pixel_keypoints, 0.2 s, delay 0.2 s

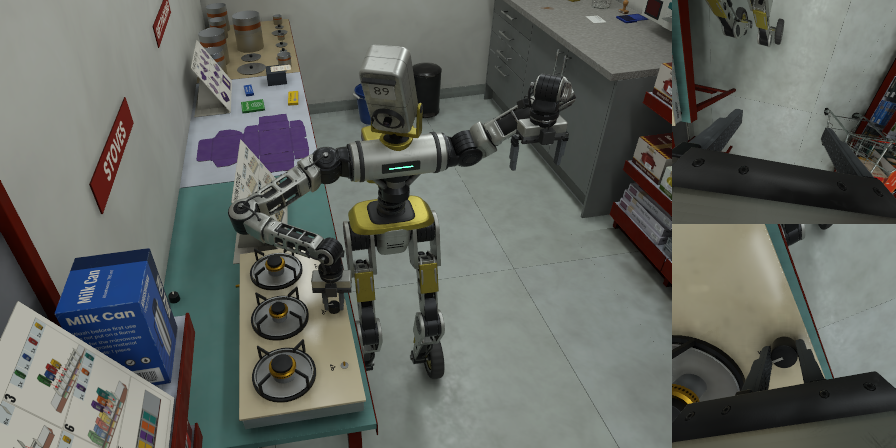R -6 240 1633, 6 79 61, 100 -2 -8, 33. L 525 -163 1459, 6 79 61, 99 -13 6, 110. Base. Camera 1285, -6 -79 -61

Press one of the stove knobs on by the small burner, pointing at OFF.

R494579505494624504501624506 L704345500 B500500500
